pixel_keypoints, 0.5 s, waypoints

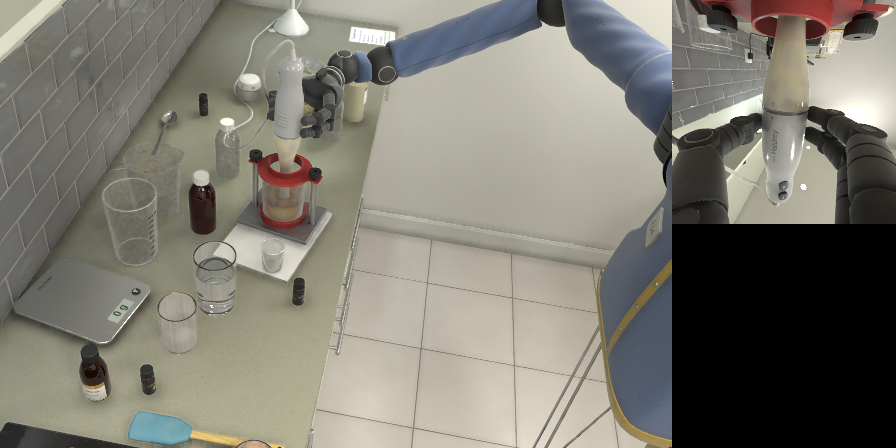R -93 -217 1509, -42 56 -72, 90 34 -26, 53, tips 0 -38 176, 15 37 178, -15 38 178. Base. Camera 2022, 8 -75 -66

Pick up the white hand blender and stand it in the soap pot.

R480306500434332503476354498t500486500i500513500m500513500 B500500500
